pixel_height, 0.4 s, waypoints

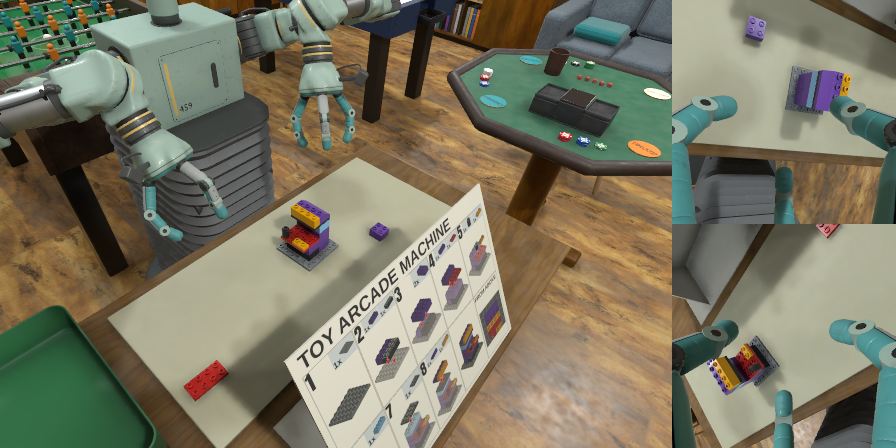R -202 470 500, 50 82 -28, -71 58 40, 87, tips 0 -52 147, 45 25 146, -44 25 147. L -1 455 722, 13 90 -42, 5 -43 -90, 88, tips 0 52 146, 45 -26 146, -45 -26 147. Base. Camera 656, 3 69 72, 100 -5 0

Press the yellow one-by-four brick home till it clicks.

R202214185500500500501t500500500i500500500m500501500 L334130209487463502501t500500500i500500500m500500500 B500500500
